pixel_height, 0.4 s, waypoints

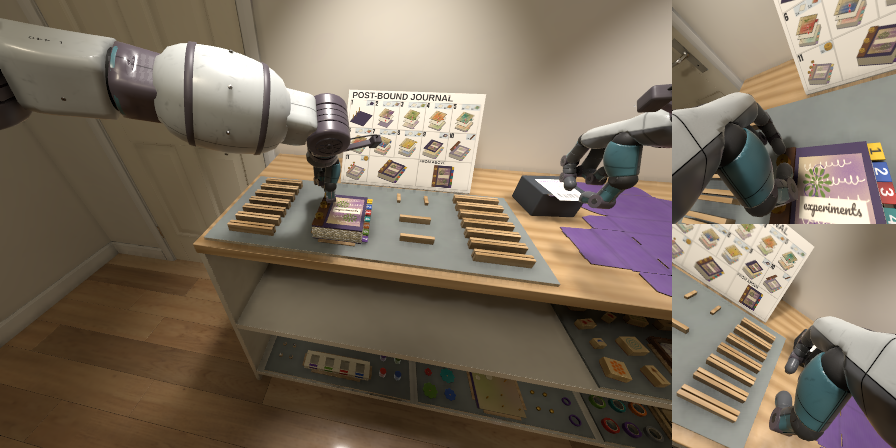R 449 241 400, 0 100 0, 19 0 98, 16, tips 24 33 133, 26 84 136, 9 54 93. L -26 356 592, 0 100 1, 26 1 -96, 7, tips 26 -38 134, 27 -74 135, 9 -55 78. Base. Camera 414, 0 61 79, 100 0 0

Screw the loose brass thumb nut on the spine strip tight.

R576195172500500500501t500500500i500500500m500500500 L326195058499469500509t499506500i499492500m500501505 B500500500
